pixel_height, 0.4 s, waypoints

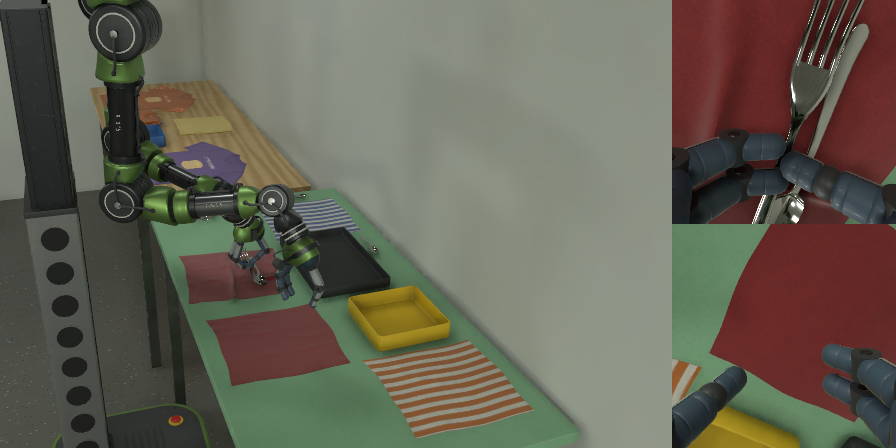R -56 861 1427, 0 100 0, -82 0 57, 53, tips 0 -35 145, 12 35 146, -12 35 146. L -217 990 1799, 0 100 0, 86 0 51, 0, tips 0 7 129, 12 -8 131, -12 -4 129. Base. Camera 1014, 1 43 90, 100 -3 0

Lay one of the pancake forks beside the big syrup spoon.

R300296153500500500499t500500500i500499500m500499500 L249268016500499500500t500496498i500505497m500500500 B500500500
